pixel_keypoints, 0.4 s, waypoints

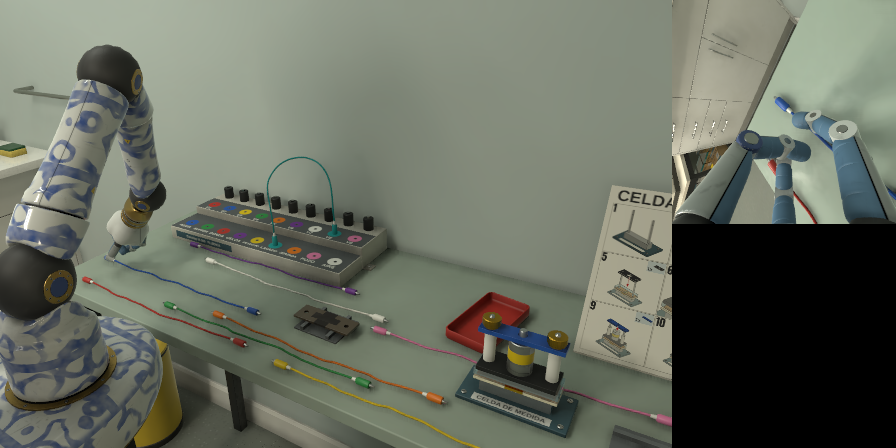R -530 59 1325, -54 48 69, 60 80 -9, 23, tips 0 21 120, 17 9 147, -17 10 147. Base. Camera 626, -5 -91 -41

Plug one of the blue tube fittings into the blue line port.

R293514527272537523284561523t500500499i500500500 B500500500
